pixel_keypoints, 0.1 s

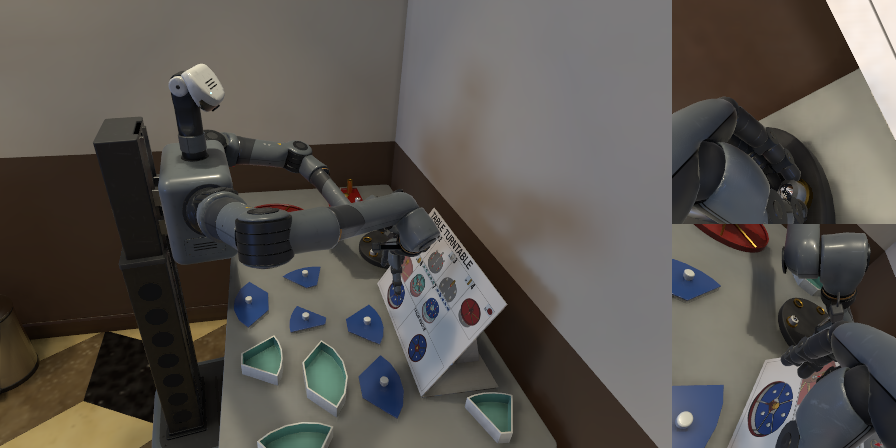R 145 130 1089, -2 86 50, -9 -50 86, 96, tips 17 -13 122, 29 106 123, 6 107 125, -18 107 121. L 213 103 1411, 1 85 52, -90 24 -38, 13, tips 17 -29 124, 25 -59 125, 6 -59 124, -14 -43 56. Base. Camera 841, 2 -86 -51

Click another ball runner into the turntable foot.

R560515500560596500551555500i500500500 L565498499561545501566543497t503479493i499512496m500509497r500500500 B500500500
